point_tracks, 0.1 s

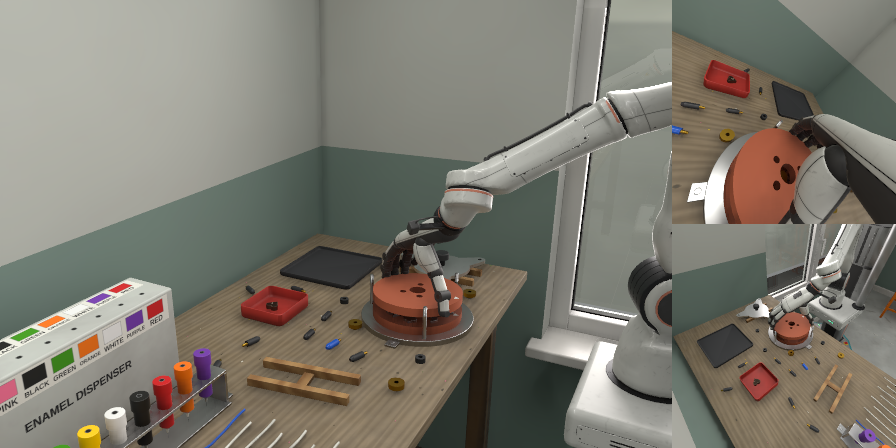R 168 150 1359, 2 95 32, -47 -28 84, 136, tips 22 -35 165, 30 168 164, 6 168 167, -17 164 164, -40 158 139. Base. Camera 648, -1 -94 -33
0: (415.2, 240.6, 1.320)
1: (435.7, 307.7, 1.293)
2: (393.9, 280.4, 1.424)
3: (0.022, -0.035, 0.165)
4: (0.030, 0.168, 0.164)
5: (0.006, 0.168, 0.167)
6: (-0.017, 0.164, 0.164)
7: (-0.040, 0.158, 0.139)
base: (0.000, 0.000, 0.000)

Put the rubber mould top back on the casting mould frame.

0: (415.1, 244.6, 1.322)
1: (435.7, 311.7, 1.295)
2: (393.9, 284.0, 1.427)
3: (0.018, -0.018, 0.171)
4: (0.029, 0.146, 0.172)
5: (0.006, 0.149, 0.171)
6: (-0.016, 0.157, 0.167)
7: (-0.040, 0.158, 0.138)
